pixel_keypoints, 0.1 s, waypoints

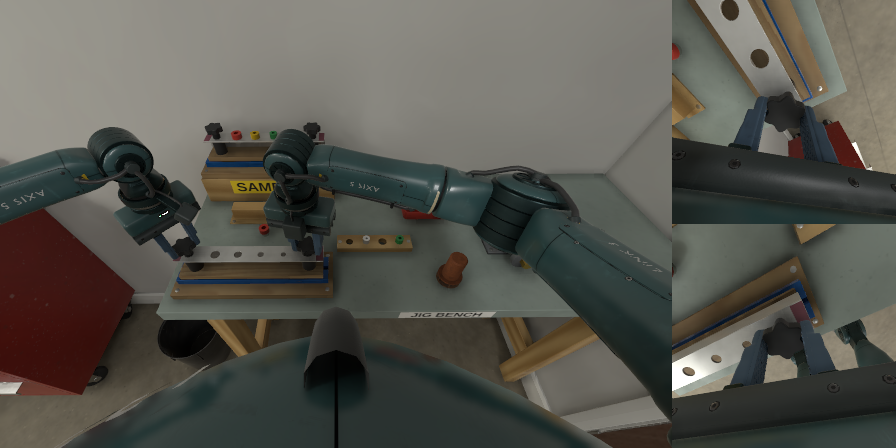R -57 43 549, 3 65 76, 97 15 -17, 35. L -297 41 546, 0 65 76, -66 56 -49, 35. Base. Head 0 49. Camera 555, 0 -66 -75

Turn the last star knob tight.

R461468496465528497474534501 L319464500343534517353528480 B500500500 E501500
